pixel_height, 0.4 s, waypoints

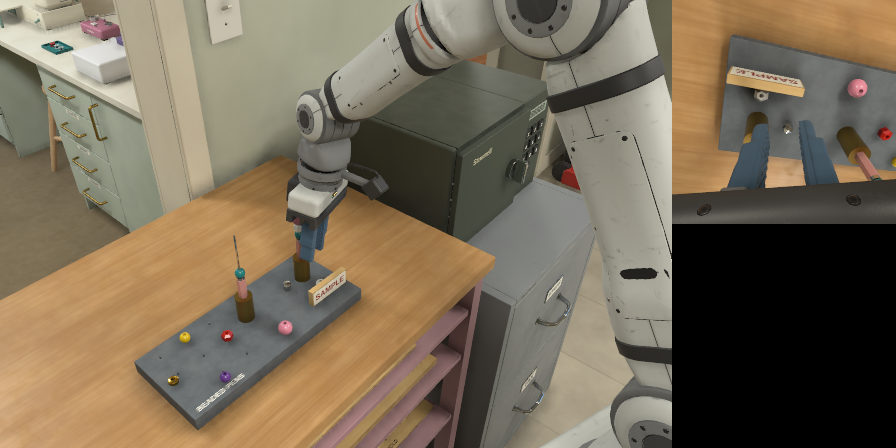R -47 564 702, -14 99 -3, -41 -8 -91, 24. Camera 688, -1 60 80, 100 2 0

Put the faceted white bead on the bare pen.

R319269059494536501500
